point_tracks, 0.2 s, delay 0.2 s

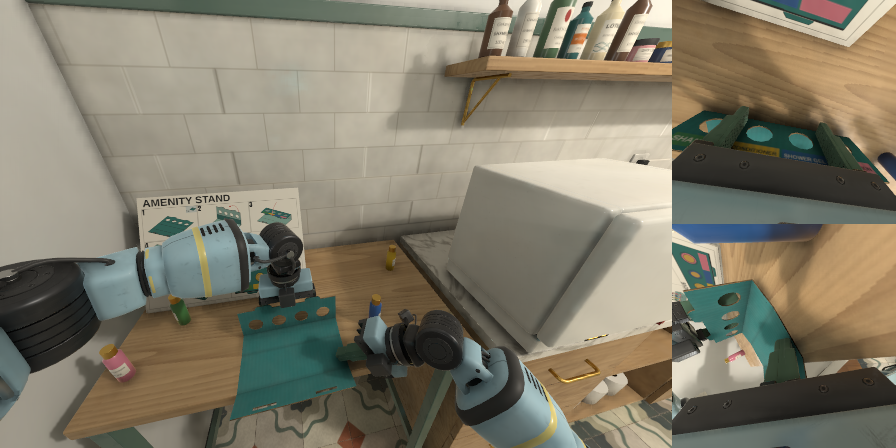R 15 277 478, -76 42 50, 58 79 22, 0. L -110 222 546, 0 88 48, 97 -11 19, 95. Base. Head -1 29. Camera 486, 0 -88 -48
0: (391.9, 344.6, 0.418)
1: (339.4, 349.5, 0.476)
2: (344.8, 355.7, 0.480)
10: (284.5, 276.7, 0.488)
11: (313.3, 310.0, 0.557)
12: (265.6, 318.8, 0.535)
base: (0.000, 0.000, 0.000)
head: (-0.025, 0.498)

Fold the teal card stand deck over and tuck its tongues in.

0: (390.4, 346.8, 0.423)
1: (339.3, 352.4, 0.481)
2: (344.7, 358.5, 0.486)
10: (283.7, 271.9, 0.464)
11: (313.8, 307.6, 0.532)
12: (263.8, 316.5, 0.510)
